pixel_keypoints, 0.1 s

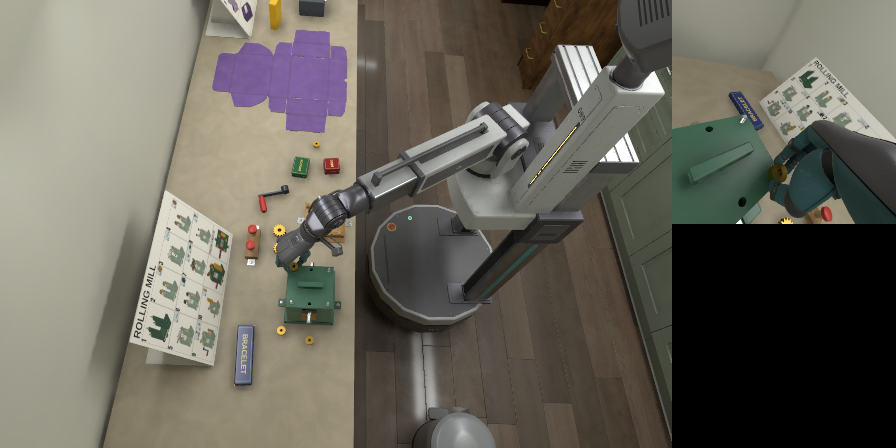R -119 115 1277, -4 47 88, -91 34 -22, 17, tips 16 31 121, 24 64 123, 6 61 123, -8 29 64, -17 31 56. Base. Camera 1370, 6 -47 -88

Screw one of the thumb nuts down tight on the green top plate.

R455533500461560497453559504t502512496i499491498m499493497r500500499l501500500 B500500500
